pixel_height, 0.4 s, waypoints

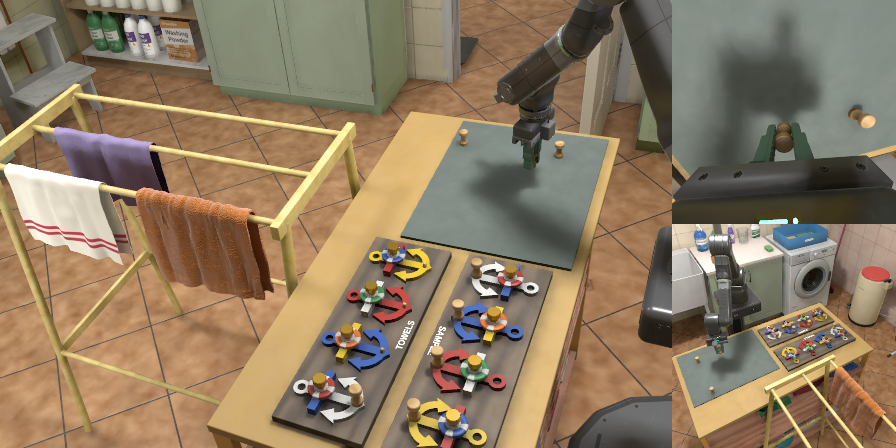R 336 1034 1414, 0 100 0, 63 0 78, 21. Base. Camera 1109, -7 64 77, 99 12 0

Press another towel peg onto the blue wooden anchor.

R510172109500500500490 B500500500
